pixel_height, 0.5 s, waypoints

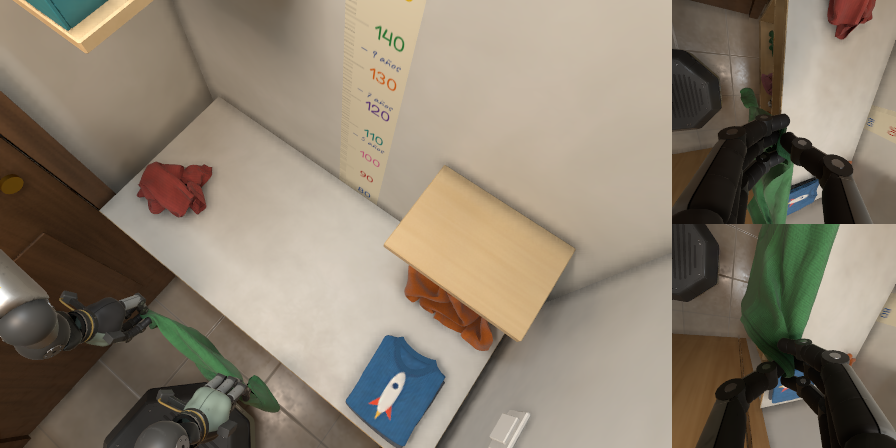R -196 930 -16, 24 92 30, 28 -37 89, 0, tips 0 -4 142, 23 2 144, 0 12 148, -23 1 144. L -411 931 148, 25 92 30, 57 -39 72, 0, tips 0 5 142, 23 -3 144, 0 -13 147, -23 -3 144. Base. Camera 1176, 1 94 35, 100 -1 0

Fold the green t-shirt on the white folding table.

R249387157498506505500t500506497i500501500m500489496 L161310157496500502499t500493497i500500500m500511496r500500500 B500500500
